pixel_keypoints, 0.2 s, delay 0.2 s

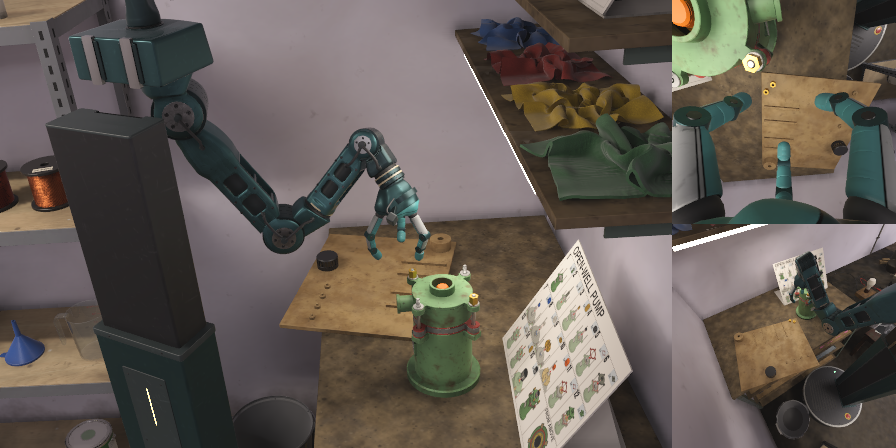R 138 52 1545, 8 88 47, -76 -25 60, 82, tips 0 -51 152, 43 25 153, -41 24 152. Base. Camera 1041, -8 -88 -47

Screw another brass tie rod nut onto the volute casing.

R573489541584567542565548537t500515500i486492500m513492500 B500500500
